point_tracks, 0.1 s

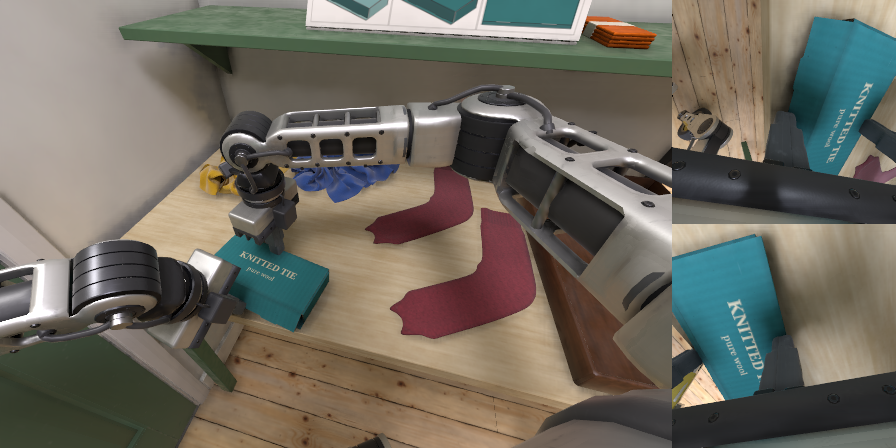R -107 41 505, 1 70 72, 44 -65 62, 0. L -159 131 443, 19 38 91, 40 -87 29, 0. Base. Head -19 45. Camera 429, 0 -71 -70
0: (263.0, 194.5, 0.419)
1: (272.6, 249.2, 0.499)
2: (279.0, 241.6, 0.511)
10: (183.7, 293.8, 0.335)
11: (238.0, 299.2, 0.446)
12: (231.7, 311.2, 0.440)
base: (0.000, 0.000, 0.000)
head: (-0.323, 0.778)

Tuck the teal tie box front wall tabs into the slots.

0: (267.7, 193.4, 0.428)
1: (273.2, 250.8, 0.501)
2: (279.5, 243.7, 0.515)
10: (186.2, 293.0, 0.338)
11: (239.4, 298.6, 0.450)
12: (233.2, 310.5, 0.444)
head: (-0.324, 0.777)
